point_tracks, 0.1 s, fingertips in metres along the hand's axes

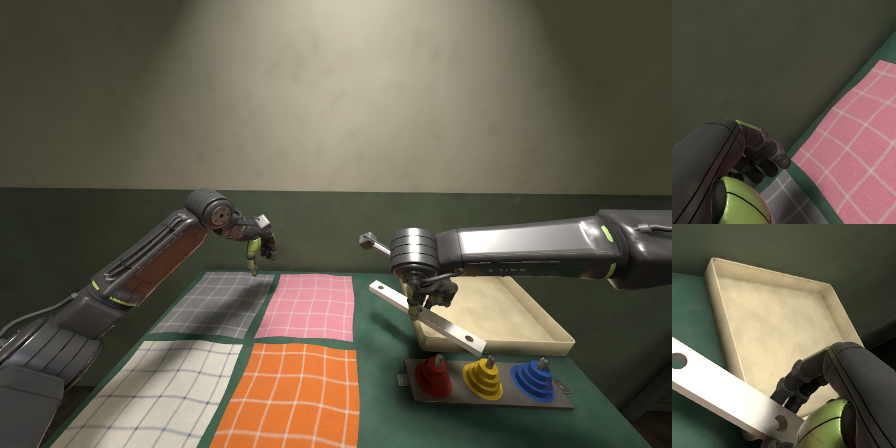R 181 184 487, 1 90 44, 73 -30 61, 24, tips 14 26 124, 23 65 125, 6 66 125, -10 43 56, -22 42 51. L -194 104 600, 0 90 44, -31 41 -86, 60, tips 15 -10 125, 21 -84 126, 4 -84 125, -12 -85 122, -27 -87 109. Base. Camera 1307, 0 -90 -44
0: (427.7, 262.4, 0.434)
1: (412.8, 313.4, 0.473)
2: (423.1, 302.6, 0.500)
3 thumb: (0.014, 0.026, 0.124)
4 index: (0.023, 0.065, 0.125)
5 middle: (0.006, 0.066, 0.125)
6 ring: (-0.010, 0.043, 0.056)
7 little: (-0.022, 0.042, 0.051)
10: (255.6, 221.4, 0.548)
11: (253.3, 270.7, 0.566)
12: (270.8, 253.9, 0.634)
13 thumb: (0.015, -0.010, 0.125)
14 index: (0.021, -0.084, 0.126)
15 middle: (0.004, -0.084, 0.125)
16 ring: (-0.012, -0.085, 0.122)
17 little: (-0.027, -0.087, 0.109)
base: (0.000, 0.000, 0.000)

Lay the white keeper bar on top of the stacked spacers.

0: (440.0, 265.7, 0.423)
1: (426.5, 316.3, 0.465)
2: (431.2, 307.7, 0.486)
3 thumb: (0.016, 0.054, 0.115)
4 index: (0.022, 0.051, 0.120)
5 middle: (0.005, 0.051, 0.119)
7 little: (-0.021, 0.041, 0.052)
10: (255.7, 221.3, 0.548)
11: (253.3, 270.7, 0.566)
12: (270.9, 253.8, 0.635)
13 thumb: (0.015, -0.009, 0.125)
15 middle: (0.004, -0.085, 0.125)
